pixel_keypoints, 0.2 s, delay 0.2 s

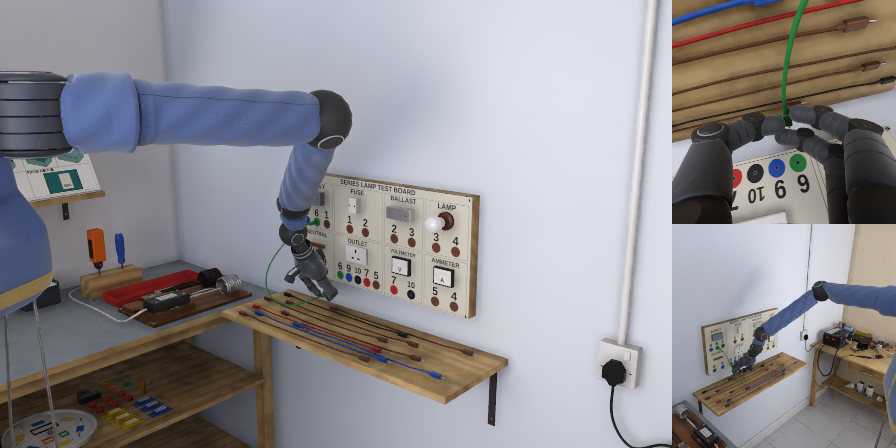R -31 204 2039, 32 69 65, -58 -40 71, 0, tips 0 -10 159, 15 15 161, -15 0 157. Base. Camera 1577, -1 -97 -24

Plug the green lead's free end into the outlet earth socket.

R475563500490606500486601500t500509495i500488495m500498499
